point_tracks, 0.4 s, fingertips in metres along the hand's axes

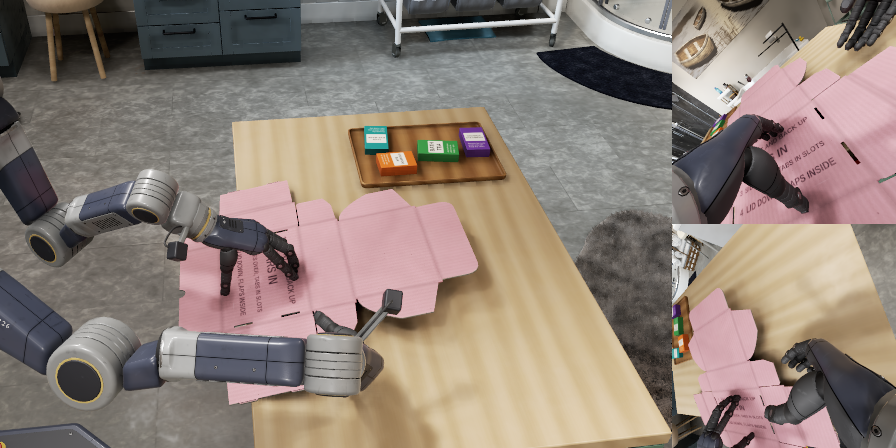R 5 161 1166, -36 -29 89, 64 61 46, 69, tips 15 5 125, 21 89 125, 4 90 125, -12 90 122, -28 91 108. L -130 96 1357, 20 76 62, -97 25 2, 96, tips 15 13 123, 21 -106 124, 4 -106 125, -13 -107 122, -28 -104 102. Base. Camera 1783, 1 -79 -61
0: (371.8, 371.0, 1.060)
1: (318.7, 316.4, 1.146)
2: (358.0, 350.0, 1.187)
3 thumb: (0.015, 0.005, 0.125)
4 index: (0.021, 0.089, 0.125)
5 middle: (0.004, 0.090, 0.125)
6 ring: (-0.012, 0.090, 0.122)
7 little: (-0.028, 0.091, 0.108)
10: (238.5, 226.2, 1.282)
11: (225.1, 288.3, 1.358)
12: (291.4, 271.4, 1.356)
13 thumb: (0.015, 0.013, 0.123)
14 index: (0.021, -0.106, 0.124)
15 middle: (0.004, -0.106, 0.125)
16 ring: (-0.013, -0.107, 0.122)
17 little: (-0.028, -0.104, 0.102)
base: (0.000, 0.000, 0.000)

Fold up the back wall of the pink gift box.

0: (368.1, 376.7, 1.083)
1: (321.2, 313.0, 1.162)
2: (355.9, 346.8, 1.209)
4 index: (0.021, 0.088, 0.125)
6 ring: (-0.012, 0.089, 0.122)
7 little: (-0.027, 0.091, 0.109)
10: (220.0, 230.8, 1.283)
11: (225.0, 292.7, 1.364)
12: (285.8, 265.6, 1.346)
13 thumb: (0.015, 0.012, 0.123)
15 middle: (0.004, -0.107, 0.126)
